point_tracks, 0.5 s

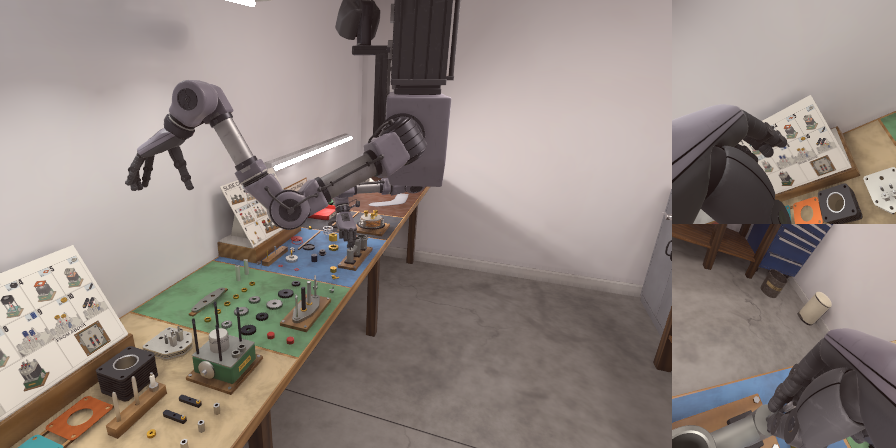R 61 86 1772, 0 94 34, 28 33 -90, 0, tips 15 39 124, 21 55 127, 5 53 125, -11 40 66, -27 38 59. L -402 -93 965, 0 94 35, 99 5 -12, 96, tips 15 12 123, 26 -105 124, 5 -106 125, -16 -106 122, -40 -102 103. Base. Camera 1618, 0 -94 -35
0: (349.5, 216.7, 1.731)
1: (348.4, 242.0, 1.781)
2: (349.8, 243.8, 1.763)
3: (0.015, 0.039, 0.124)
4: (0.021, 0.055, 0.127)
5: (0.005, 0.053, 0.125)
6: (-0.011, 0.040, 0.066)
7: (-0.027, 0.038, 0.059)
10: (156.8, 131.7, 0.924)
11: (187.8, 184.2, 0.958)
12: (141.3, 182.6, 0.972)
13: (0.015, 0.012, 0.123)
14: (0.026, -0.105, 0.124)
15: (0.005, -0.106, 0.125)
16: (-0.016, -0.106, 0.122)
17: (-0.040, -0.102, 0.103)
base: (0.000, 0.000, 0.000)

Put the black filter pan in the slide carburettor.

0: (332.6, 196.2, 1.773)
1: (332.9, 221.1, 1.828)
2: (332.3, 223.4, 1.800)
3: (0.015, 0.032, 0.124)
4: (0.022, 0.061, 0.125)
5: (0.005, 0.060, 0.125)
6: (-0.012, 0.040, 0.066)
10: (156.8, 131.6, 0.924)
11: (187.8, 184.2, 0.959)
12: (141.3, 182.5, 0.972)
